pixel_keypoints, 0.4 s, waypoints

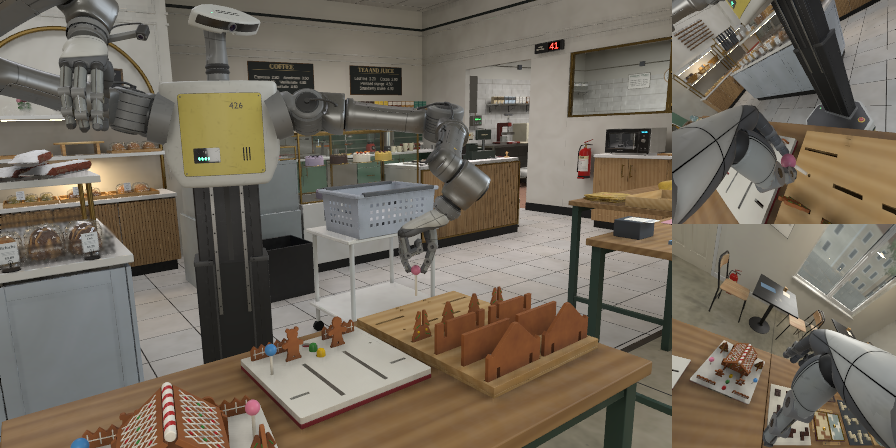R -387 -166 806, 3 98 19, 23 18 -96, 104, tips 9 -10 133, 25 112 135, 7 113 135, -11 113 131. L 188 102 1165, -1 98 19, 99 4 -17, 10, tips 15 -31 134, 17 -66 136, 8 -49 68, -11 -46 60. Base. Camera 1298, -4 -98 -19

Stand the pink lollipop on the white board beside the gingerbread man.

R255234499272349499255347499 L543507445545586446536585445t501491498i501509498m500501501r500499500 B500500500
